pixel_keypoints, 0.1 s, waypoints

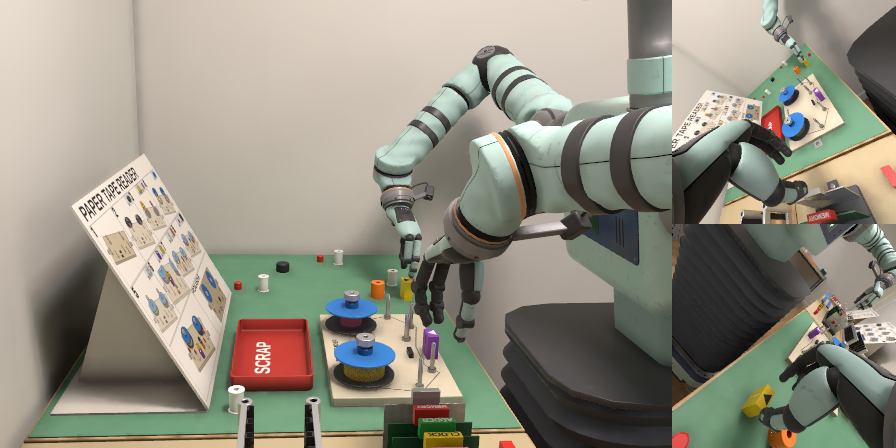R 135 82 1233, -3 97 24, 16 24 -96, 24, tips 13 14 104, 13 65 105, 5 37 62. L 117 103 690, -3 97 25, 42 24 -87, 33, tips 13 -17 104, 18 -62 105, 3 -62 105. Base. Camera 438, 3 -97 -25

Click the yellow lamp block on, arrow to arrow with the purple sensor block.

R574480502566565504573578500t500500500i499500500m500500499 L618479500623658503596632497t500500500i500500500m500500500 B500500500
